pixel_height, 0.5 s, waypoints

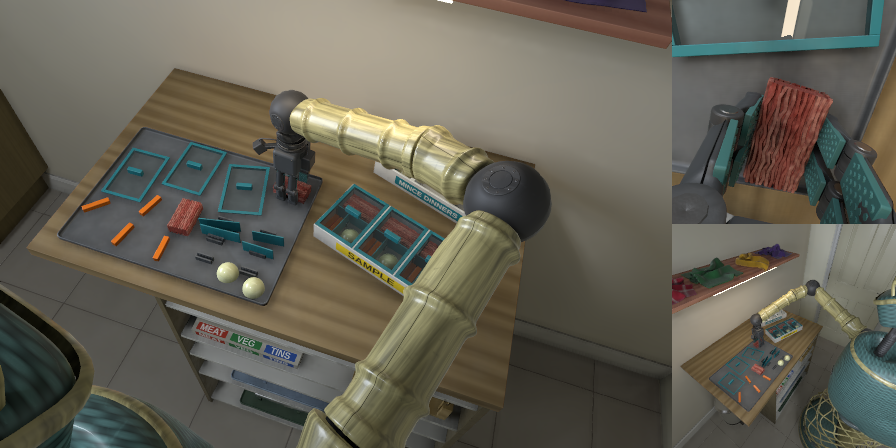R -53 930 761, -1 100 -1, 39 1 92, 46. Base. Camera 954, 4 82 58, 100 -5 0

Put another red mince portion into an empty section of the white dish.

R292180044500500500499 B500500500
